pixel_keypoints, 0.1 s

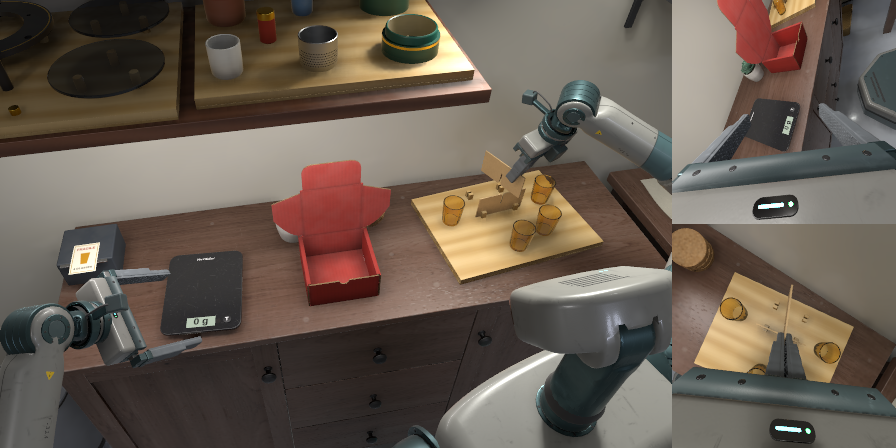R 421 -115 1243, -18 45 87, 83 -40 38, 2. L -286 152 945, 46 2 89, 50 82 -27, 128. Base. Camera 961, -1 -70 -72

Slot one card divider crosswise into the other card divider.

R701391490674433495680431491 L286638500358679500324572500
